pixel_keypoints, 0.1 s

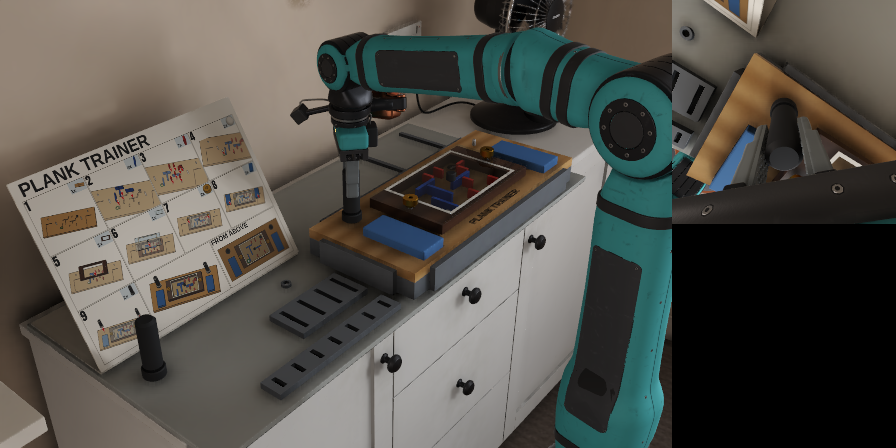R 26 -67 1421, 2 86 51, -11 -50 86, 29. Camera 792, -3 -86 -50

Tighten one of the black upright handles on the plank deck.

R513346501512445510517438491
